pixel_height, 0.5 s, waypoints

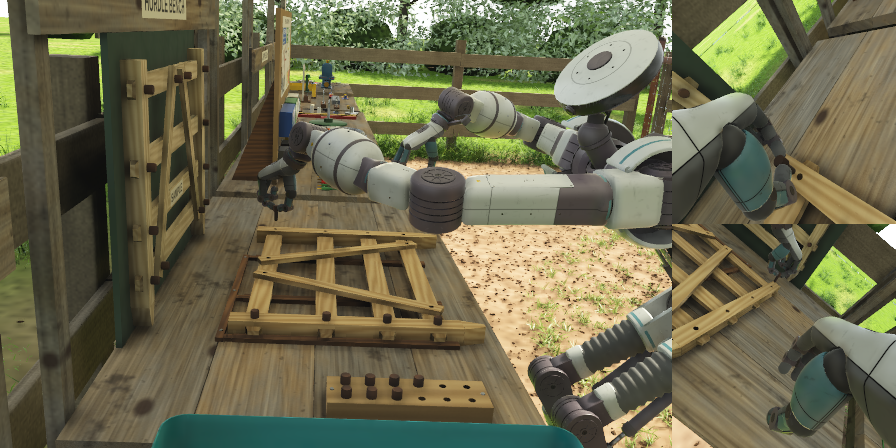R 268 429 1970, 1 100 0, -98 1 -19, 52, tips 21 22 153, 30 94 155, 5 94 155. L -146 500 1753, -2 100 1, 84 3 -53, 4, tips 24 -40 133, 27 -73 136, 9 -55 81. Base. Camera 588, 1 29 96, 100 -5 0

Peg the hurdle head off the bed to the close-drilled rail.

R415175159500500500501t500500500i500500500m500500500 L273220060500500500496t501497499i501503499m500500500 B500499500
